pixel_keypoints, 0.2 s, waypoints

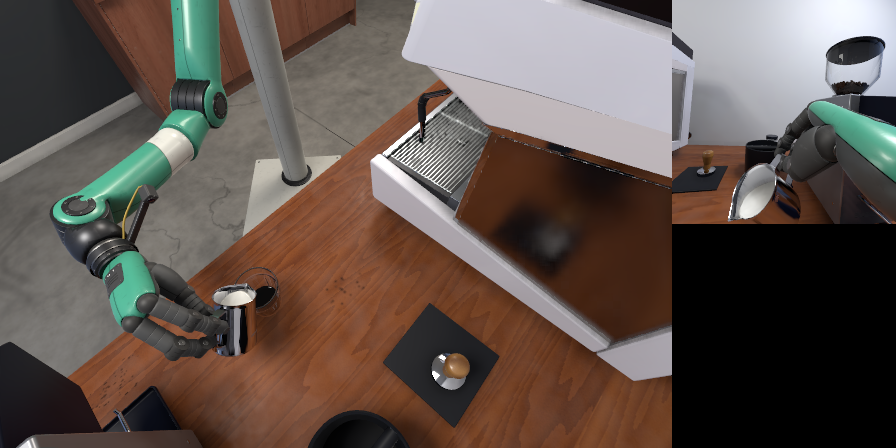R -176 150 458, 75 56 34, 20 30 -93, 0, tips 20 50 152, 32 63 153, 5 65 153. Camera 630, -7 -53 -85

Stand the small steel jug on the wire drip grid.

R298583506378643500377654499t506528488i498488494m502487493
